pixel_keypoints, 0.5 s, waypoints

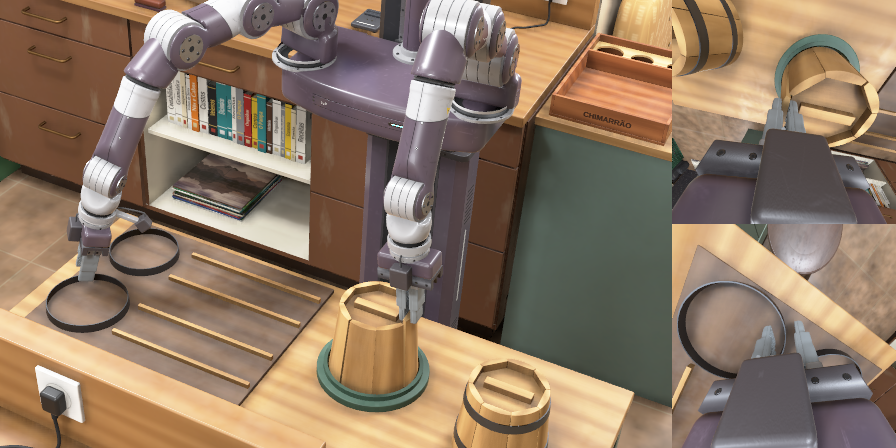R -477 84 2087, -29 76 58, -28 -65 71, 30. L 125 146 1825, 5 84 54, -89 -21 41, 9. Base. Camera 2149, 3 -81 -59

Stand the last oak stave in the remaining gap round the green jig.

R260502505250578510248568500 L571547504560630505584641502 B500500500
